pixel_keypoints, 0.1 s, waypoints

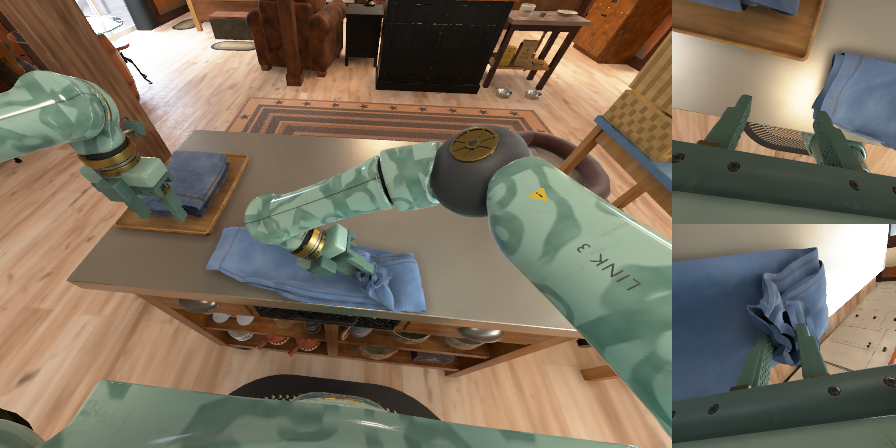R 51 95 495, 73 48 48, 68 -40 -62, 26. L -346 -22 482, 0 62 78, 99 8 -7, 67. Base. Head 6 52. Camera 1405, 0 -62 -78

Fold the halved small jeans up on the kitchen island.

R479529500516572501532563501 L284409501 B500516500 E499500
